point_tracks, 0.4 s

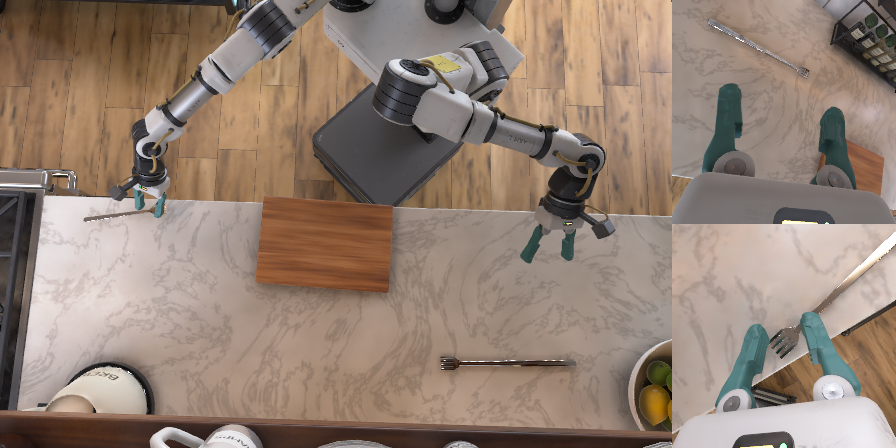R -419 -38 1225, -24 69 69, -92 -38 6, 30. L 390 56 1006, -10 88 46, -96 4 -28, 72. Camera 1243, 1 -17 -99
0: (148.6, 165.5, 1.142)
1: (158.7, 210.2, 1.223)
2: (138.5, 201.8, 1.226)
10: (565.7, 194.4, 0.950)
11: (525.0, 254.6, 0.993)
12: (567.6, 252.0, 1.018)

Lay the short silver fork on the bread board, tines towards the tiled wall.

0: (150.9, 165.4, 1.151)
1: (154.7, 207.4, 1.233)
2: (146.6, 204.0, 1.234)
10: (565.5, 194.0, 0.950)
11: (524.8, 254.3, 0.993)
12: (567.3, 251.6, 1.019)
